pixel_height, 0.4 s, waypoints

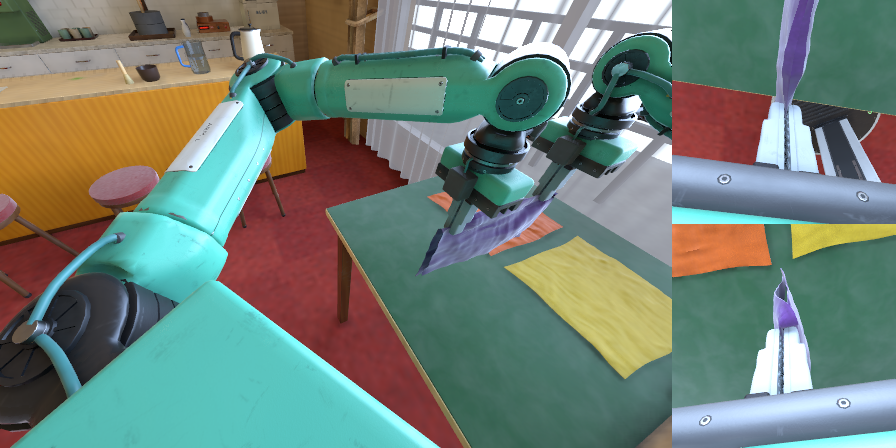R 395 291 365, 1 100 0, 40 0 -92, 2. L 197 293 281, 0 100 0, 39 0 -92, 2. Base. Camera 533, 0 72 70, 100 0 0

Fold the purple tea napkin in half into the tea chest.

R545192241500500500498 L455225240500500500498 B500500500
